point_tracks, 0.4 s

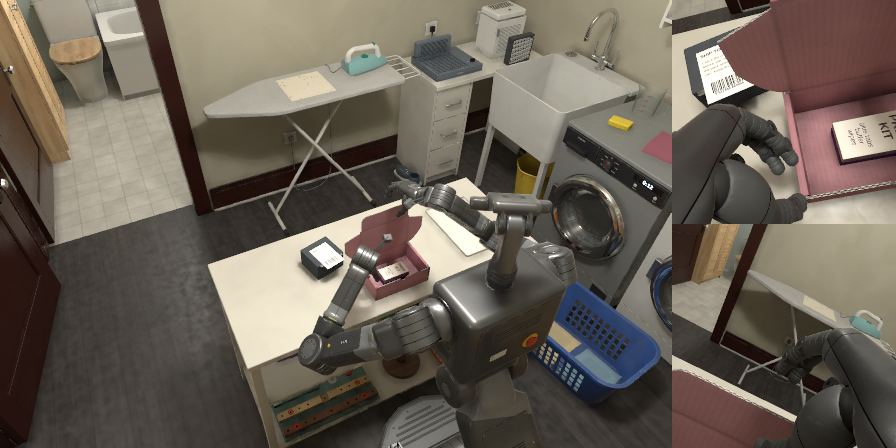R 195 -66 1689, -35 50 80, -41 -84 35, 60, tips 15 9 125, 24 84 125, 7 84 125, -10 40 66, -21 40 59. L 124 176 1692, 44 61 65, 58 37 -73, 25, tips 15 -27 124, 24 -67 125, 6 -66 125, -10 -40 66, -21 -39 59. Base. Camera 2209, -2 -73 -68
0: (409.4, 183.5, 1.593)
1: (398.1, 213.3, 1.675)
2: (387.5, 193.6, 1.703)
3: (0.015, 0.009, 0.125)
4: (0.024, 0.084, 0.125)
5: (0.007, 0.084, 0.125)
6: (-0.010, 0.040, 0.066)
7: (-0.021, 0.040, 0.059)
10: (356.9, 254.8, 1.613)
11: (375.8, 278.1, 1.676)
12: (367.5, 272.2, 1.708)
13: (0.015, -0.027, 0.124)
14: (0.024, -0.067, 0.125)
15: (0.006, -0.066, 0.125)
16: (-0.010, -0.040, 0.066)
17: (-0.021, -0.039, 0.059)
base: (0.000, 0.000, 0.000)

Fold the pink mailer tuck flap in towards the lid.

0: (407.8, 182.4, 1.604)
1: (396.0, 211.3, 1.688)
2: (385.7, 191.4, 1.713)
4: (0.024, 0.085, 0.125)
7: (-0.021, 0.039, 0.060)
10: (359.2, 255.0, 1.616)
11: (377.8, 279.3, 1.675)
12: (369.6, 273.8, 1.708)
13: (0.015, -0.027, 0.125)
14: (0.024, -0.067, 0.126)
17: (-0.021, -0.039, 0.060)
